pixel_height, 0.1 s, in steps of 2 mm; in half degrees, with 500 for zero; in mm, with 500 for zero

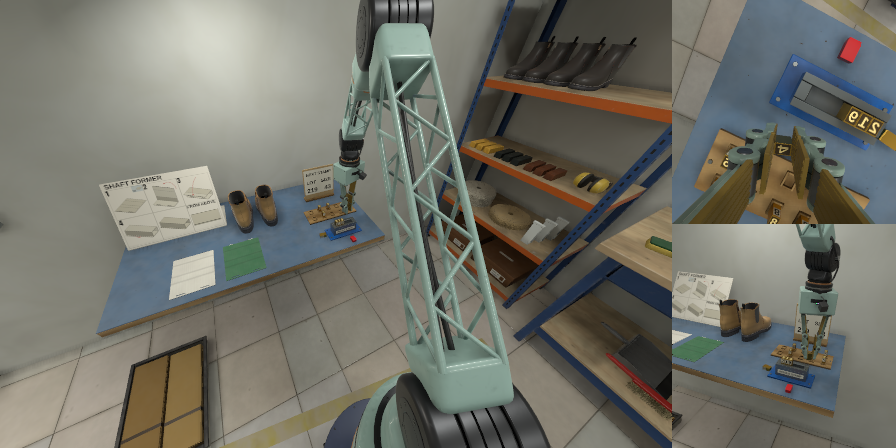R 56 668 897, 0 100 1, -73 0 -68, 19. Camera 1600, 0 66 76, 100 0 0

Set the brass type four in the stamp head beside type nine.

R346204480499468499490
